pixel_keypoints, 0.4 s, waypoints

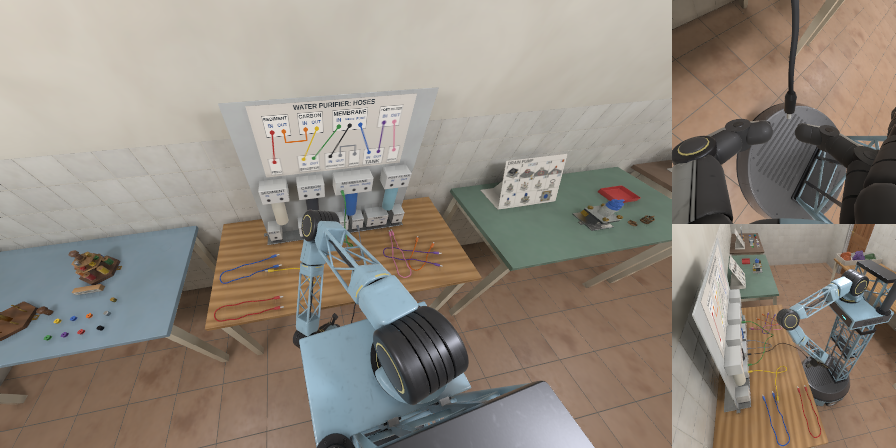R 48 537 1103, 60 27 75, 71 26 -66, 25, tips 0 -25 158, 30 125 157, 0 23 160, -30 125 157. Base. Head -16 50. Camera 1892, 0 -64 -77

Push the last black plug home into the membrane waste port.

R498648533512650515517659508t500500500m500500500r500500500 B500500500
